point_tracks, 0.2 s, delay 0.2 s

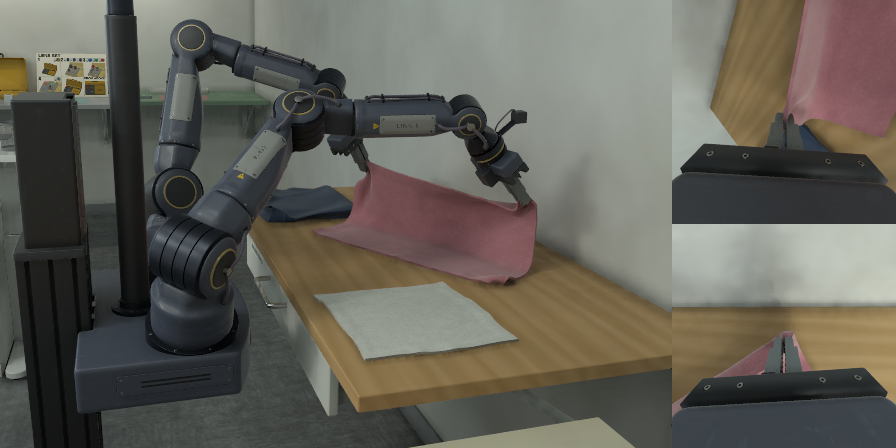R 376 -54 1401, 60 66 45, 38 26 -89, 3. L 69 -143 1670, 38 72 58, -56 68 -48, 3. Base. Camera 1354, 3 -96 -28
0: (491.6, 154.4, 1.346)
1: (517.3, 195.0, 1.411)
2: (524.5, 197.6, 1.390)
10: (345.2, 124.0, 1.600)
11: (361.0, 167.0, 1.665)
12: (366.1, 161.0, 1.675)
base: (0.000, 0.000, 0.000)

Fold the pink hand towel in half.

0: (482.7, 161.3, 1.330)
1: (509.7, 201.8, 1.394)
2: (516.3, 204.3, 1.375)
10: (333.6, 131.6, 1.579)
11: (352.2, 172.7, 1.647)
12: (356.6, 167.0, 1.656)
